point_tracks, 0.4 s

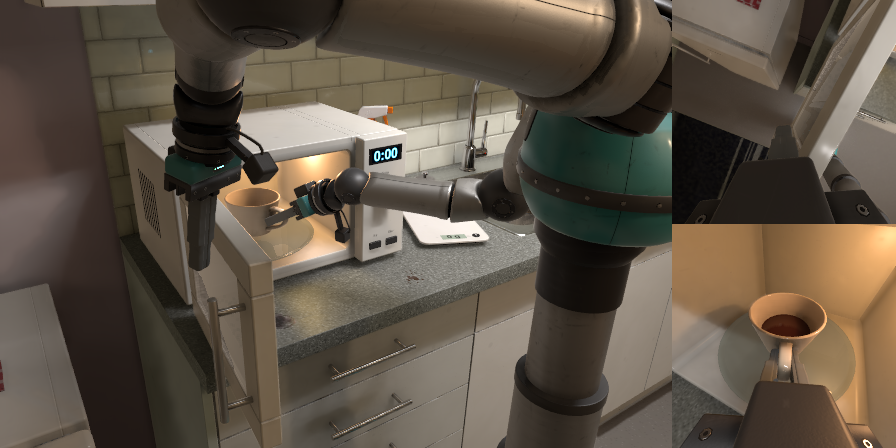R -129 -10 1175, -70 26 66, 59 -30 75, 14. L -163 41 665, -17 86 49, 52 -35 78, 0. Camera 573, 0 -92 -40
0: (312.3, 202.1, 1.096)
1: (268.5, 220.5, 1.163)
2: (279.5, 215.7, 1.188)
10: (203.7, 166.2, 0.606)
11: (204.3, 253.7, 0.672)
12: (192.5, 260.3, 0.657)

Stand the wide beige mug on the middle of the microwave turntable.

0: (302.4, 205.2, 1.118)
1: (262.0, 221.5, 1.190)
2: (268.3, 218.7, 1.205)
10: (203.9, 166.1, 0.605)
11: (204.6, 253.7, 0.672)
12: (192.7, 260.3, 0.656)
